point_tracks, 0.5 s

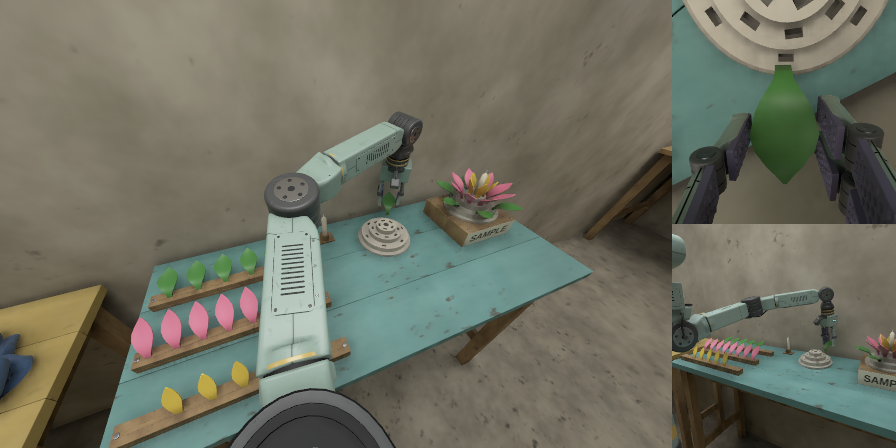R 180 -85 760, 3 64 77, -98 -14 15, 44. Base. Camera 1349, 0 -76 -65
0: (394.2, 168.7, 0.667)
1: (397.8, 199.0, 0.755)
2: (378.6, 196.8, 0.765)
base: (0.000, 0.000, 0.000)

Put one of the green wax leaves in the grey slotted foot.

0: (393.1, 174.6, 0.680)
1: (396.0, 204.0, 0.768)
2: (377.4, 201.6, 0.777)
